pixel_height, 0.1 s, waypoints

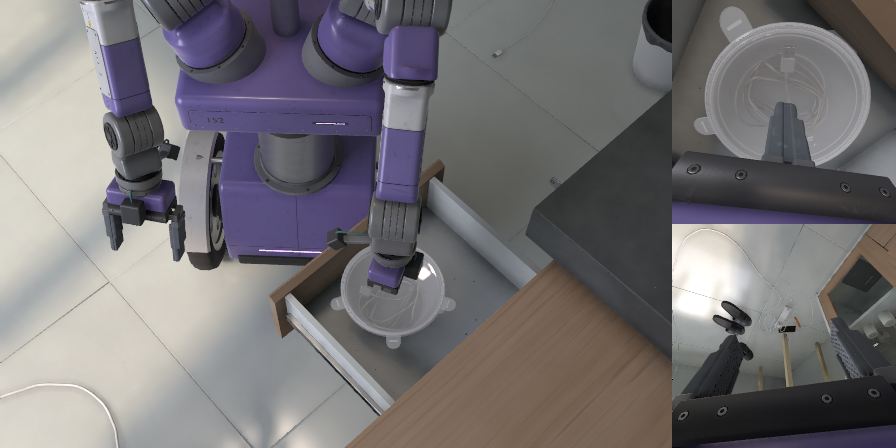R -338 1275 689, -7 93 -36, 98 -1 -21, 94. L 53 1333 641, 0 100 0, 36 0 93, 0. Camera 1410, -2 87 49, 100 3 0

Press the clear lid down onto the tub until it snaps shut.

R173244126497490499460 L391278098500500500540
